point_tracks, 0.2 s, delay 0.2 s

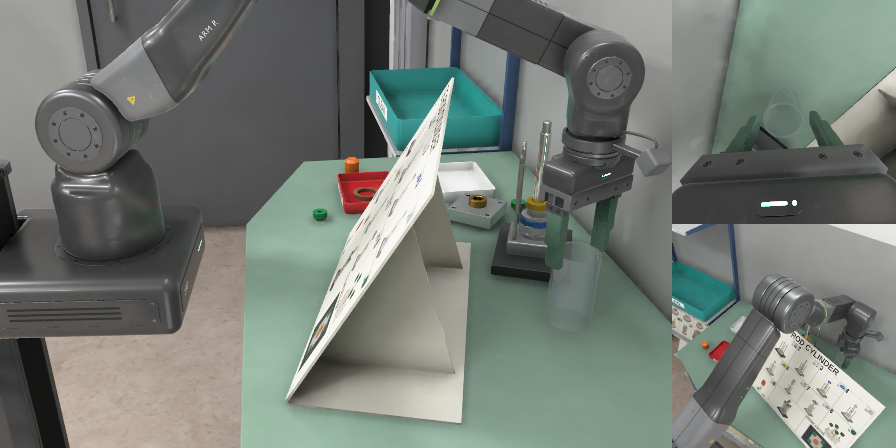R 300 31 902, 2 90 44, -84 25 -48, 72. Base. Camera 531, -2 -90 -44
0: (589.6, 156.8, 0.849)
1: (601.2, 237.8, 0.924)
2: (550.8, 257.9, 0.879)
base: (0.000, 0.000, 0.000)

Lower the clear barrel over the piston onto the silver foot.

0: (589.8, 157.1, 0.850)
1: (590.7, 242.2, 0.915)
2: (562.2, 253.5, 0.890)
